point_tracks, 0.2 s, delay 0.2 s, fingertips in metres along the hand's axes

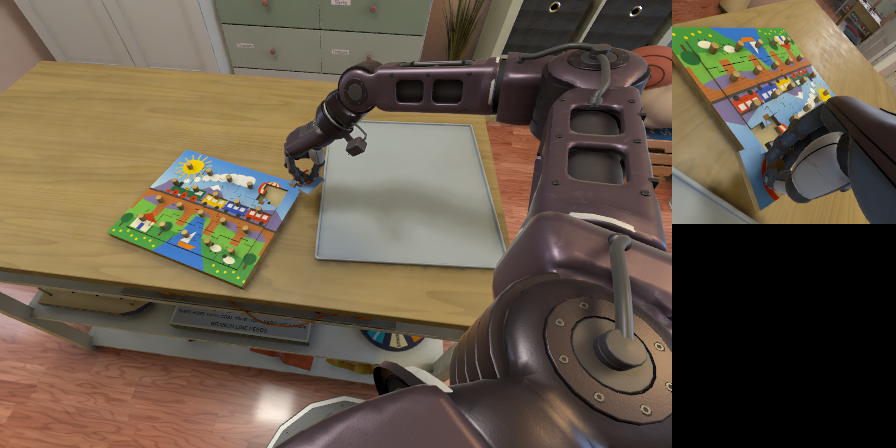R -56 -89 615, 0 59 81, -100 -5 4, 5, tips 13 30 104, 20 47 105, 5 47 105, -9 35 50, -18 34 46. Base. Head -34 55. Camera 532, 0 -57 -82
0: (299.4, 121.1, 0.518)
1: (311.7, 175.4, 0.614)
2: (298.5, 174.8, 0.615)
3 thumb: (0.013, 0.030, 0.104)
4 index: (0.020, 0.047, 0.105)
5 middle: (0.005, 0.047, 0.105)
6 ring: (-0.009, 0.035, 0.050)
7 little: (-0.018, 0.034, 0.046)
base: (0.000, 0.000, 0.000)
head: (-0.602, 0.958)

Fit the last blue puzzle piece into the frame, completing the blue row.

0: (258.7, 123.7, 0.532)
1: (275.7, 175.8, 0.629)
2: (265.1, 177.0, 0.627)
3 thumb: (0.013, 0.036, 0.102)
4 index: (0.019, 0.043, 0.104)
5 middle: (0.005, 0.044, 0.104)
6 ring: (-0.008, 0.035, 0.049)
7 little: (-0.018, 0.034, 0.045)
